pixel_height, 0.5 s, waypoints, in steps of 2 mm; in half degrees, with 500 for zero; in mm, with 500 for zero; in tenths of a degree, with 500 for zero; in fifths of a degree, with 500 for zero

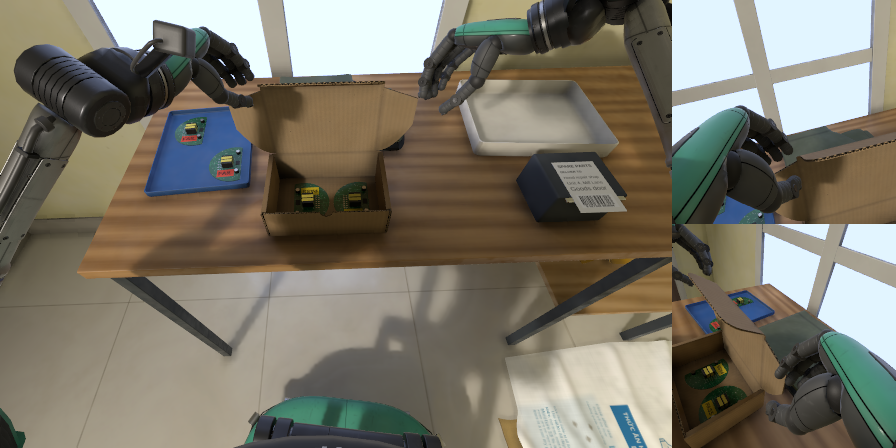R 151 283 431, -46 86 -22, -60 -12 80, 26, tips 15 26 125, 21 67 125, 4 67 125, -13 68 121, -27 70 109. L -139 258 423, 47 78 41, 11 41 -91, 25, tips 15 -27 124, 21 -67 125, 4 -67 125, -12 -68 122, -28 -70 109. Base. Head 6 47. Camera 1264, -1 82 57, 100 1 0

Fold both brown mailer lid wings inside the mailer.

R430089488475547517499t500499500i500500500m500500500r500500500l500500500 L213092491479513475501t500501500i500499500m500499500r500500500l500500500
